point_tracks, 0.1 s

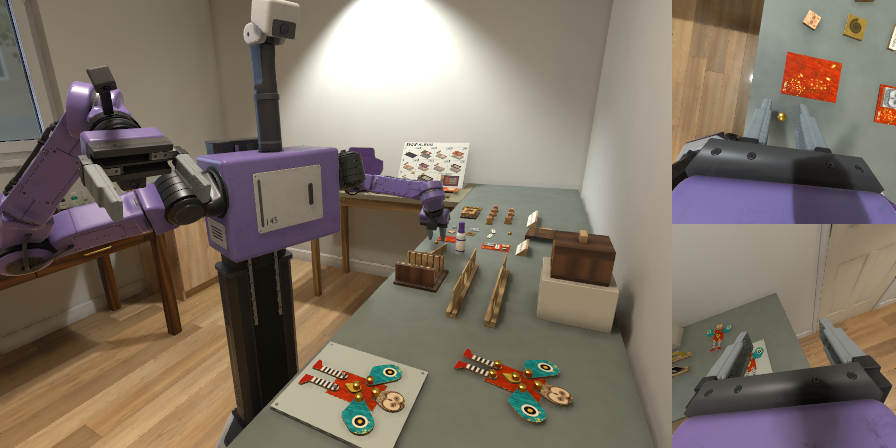R -210 -33 439, 66 61 -43, -68 24 -69, 94. L 370 43 1327, 27 69 67, 87 12 -48, 35. Base. Camera 472, -4 -96 -29
0: (120.8, 144.1, 0.491)
1: (204.7, 187.4, 0.478)
2: (108.6, 205.6, 0.399)
10: (433.0, 211.4, 1.247)
11: (443.6, 235.9, 1.314)
12: (428.6, 233.9, 1.340)
base: (0.000, 0.000, 0.000)

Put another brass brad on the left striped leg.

0: (120.6, 144.0, 0.490)
1: (204.5, 187.3, 0.478)
2: (108.3, 205.5, 0.399)
10: (432.9, 213.6, 1.250)
11: (443.6, 237.9, 1.316)
12: (428.5, 235.9, 1.343)
